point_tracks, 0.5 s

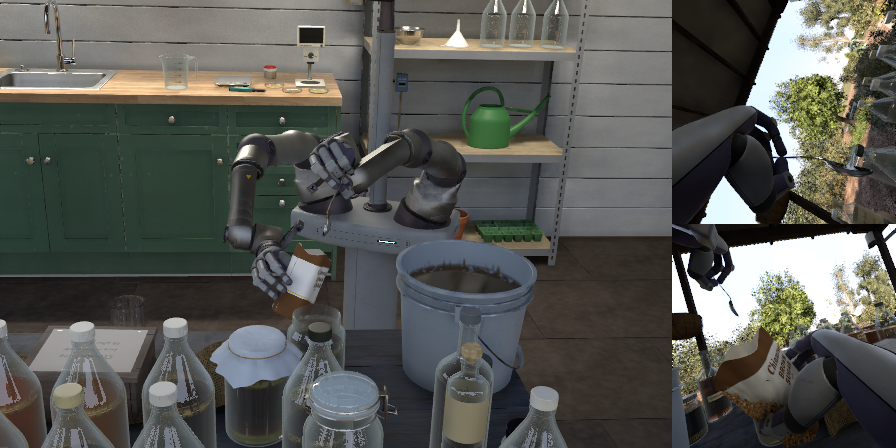R -83 130 1650, 60 59 -54, -52 -23 -83, 78, tips 17 1 137, 27 97 139, 5 93 138, -16 96 134. L 12 -61 1448, 35 64 -69, 50 50 71, 0, tips 18 -41 112, 24 -58 113, 6 -36 102, -11 -28 77. Camera 856, 3 -94 -35
0: (263.5, 250.4, 1.715)
1: (308.0, 289.4, 1.691)
2: (281.7, 281.9, 1.610)
3: (0.017, 0.001, 0.137)
4: (0.027, 0.097, 0.139)
5: (0.005, 0.093, 0.138)
6: (-0.016, 0.096, 0.134)
10: (319.7, 151.4, 1.530)
11: (344.2, 192.2, 1.455)
12: (338.8, 186.4, 1.441)
13: (0.018, -0.041, 0.112)
14: (0.024, -0.058, 0.113)
15: (0.006, -0.036, 0.102)
16: (-0.011, -0.028, 0.077)

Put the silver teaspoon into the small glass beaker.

0: (278.9, 270.4, 1.728)
1: (329.0, 299.2, 1.706)
2: (305.8, 305.3, 1.639)
3: (0.018, 0.018, 0.137)
4: (0.027, 0.094, 0.139)
5: (0.005, 0.085, 0.137)
6: (-0.016, 0.095, 0.134)
10: (319.7, 151.4, 1.530)
11: (344.2, 192.1, 1.455)
12: (338.8, 186.4, 1.441)
13: (0.018, -0.041, 0.111)
14: (0.024, -0.057, 0.113)
15: (0.005, -0.037, 0.104)
16: (-0.011, -0.028, 0.078)
